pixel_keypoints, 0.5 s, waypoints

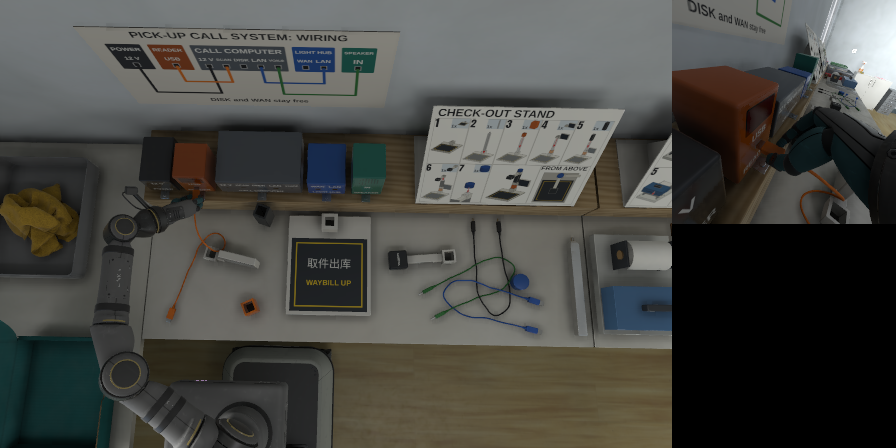R -362 -67 1219, 7 -36 93, 99 -4 -9, 6, tips 15 26 104, 13 51 105, 5 38 53. Base. Camera 1314, 0 -22 -98

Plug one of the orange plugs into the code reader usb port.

R341480502355457501362456501t500507498i501493498m500500500 B500500500
